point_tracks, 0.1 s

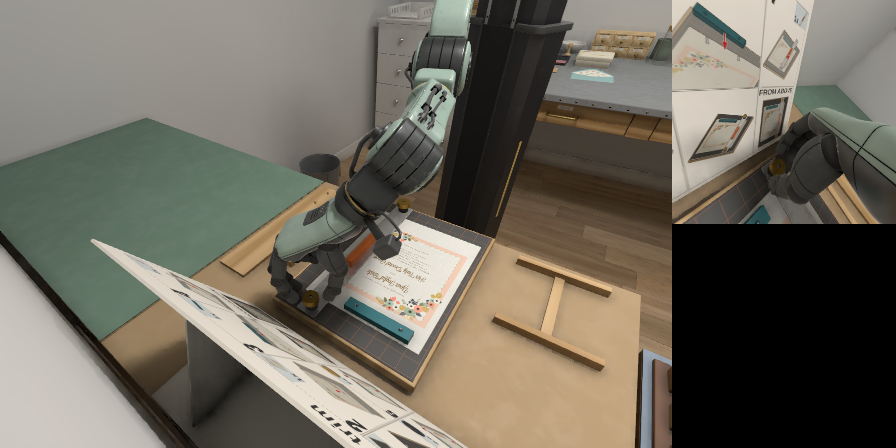R -40 106 532, 2 79 61, -99 -8 14, 36, tips 19 29 149, 31 83 150, 8 84 150, -13 48 79. Base. Camera 476, -4 -78 -62
0: (303.9, 231.0, 0.459)
1: (327.3, 291.4, 0.529)
2: (293.1, 287.7, 0.536)
3: (0.019, 0.029, 0.149)
4: (0.031, 0.083, 0.150)
5: (0.008, 0.084, 0.150)
6: (-0.013, 0.048, 0.079)
base: (0.000, 0.000, 0.000)

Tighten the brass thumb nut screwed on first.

0: (308.0, 218.6, 0.457)
1: (330.2, 281.5, 0.526)
2: (295.3, 279.1, 0.531)
6: (-0.013, 0.049, 0.080)
